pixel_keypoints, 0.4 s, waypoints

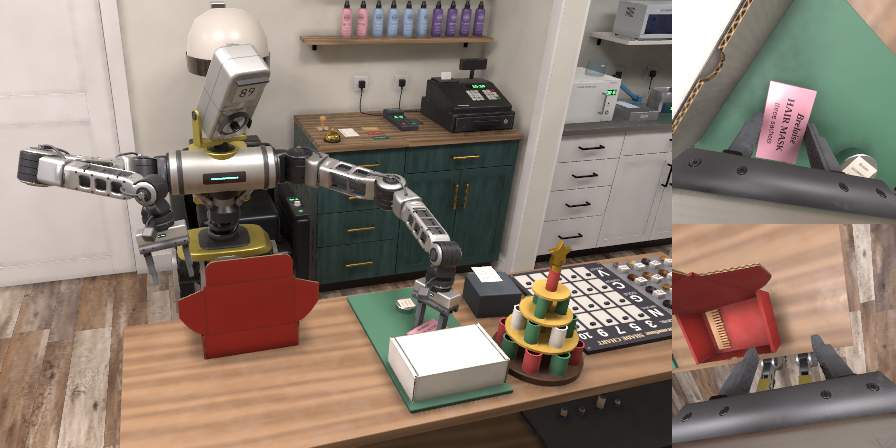R -382 119 1362, 15 94 32, -96 22 -20, 70. L 234 265 1464, -13 93 36, -67 -35 66, 54. Base. Camera 906, 3 -90 -44

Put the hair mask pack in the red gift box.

L599564485580620484600639487 B500500500
